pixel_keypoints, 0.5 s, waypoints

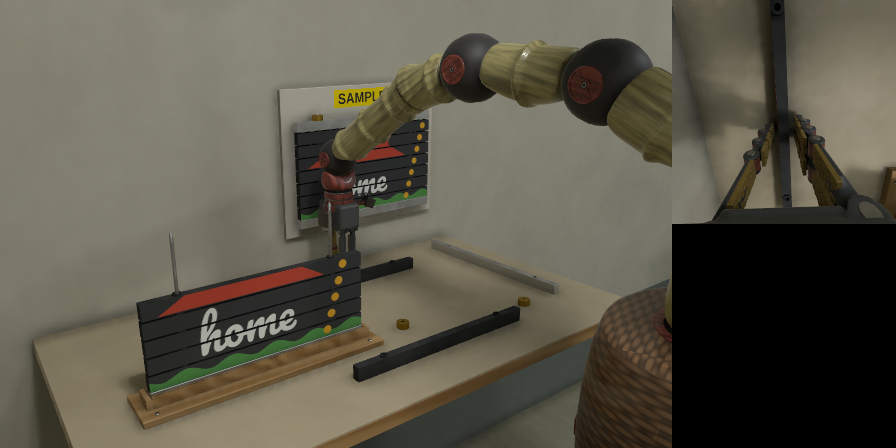R 10 120 1382, 2 96 29, 55 23 -80, 33. Base. Camera 538, -2 -96 -29

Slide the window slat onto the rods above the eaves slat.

R502502500501573491506577510 B500500500
